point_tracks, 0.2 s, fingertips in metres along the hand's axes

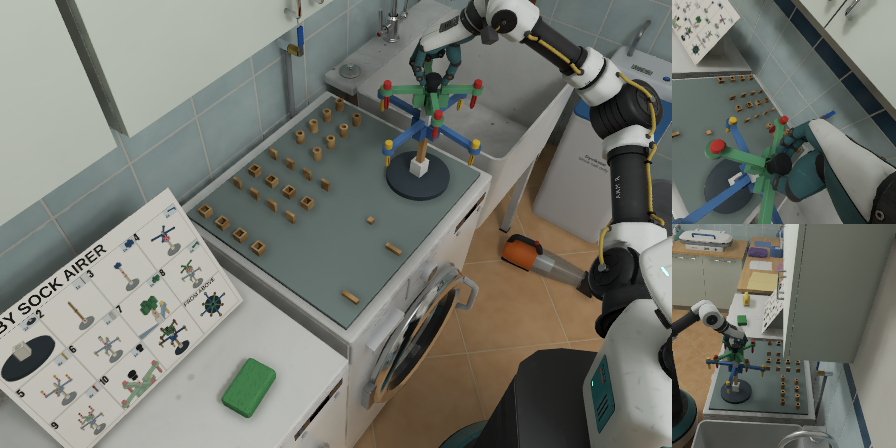R 205 -306 1171, 1 62 79, -98 -17 14, 28, tips 15 25 124, 24 67 125, 6 68 125, -10 43 56, -22 42 50. Base. Camera 1901, 0 -62 -79
0: (440.8, 26.4, 1.077)
1: (444.2, 79.0, 1.168)
2: (421.3, 76.0, 1.175)
3 thumb: (0.015, 0.025, 0.124)
4 index: (0.024, 0.067, 0.125)
5 middle: (0.006, 0.068, 0.125)
6 ring: (-0.010, 0.043, 0.056)
7 little: (-0.022, 0.042, 0.050)
base: (0.000, 0.000, 0.000)

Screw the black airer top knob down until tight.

0: (441.3, 26.0, 1.077)
1: (446.3, 77.9, 1.169)
2: (420.1, 76.5, 1.173)
3 thumb: (0.015, 0.021, 0.124)
4 index: (0.024, 0.071, 0.125)
5 middle: (0.006, 0.072, 0.125)
6 ring: (-0.010, 0.044, 0.056)
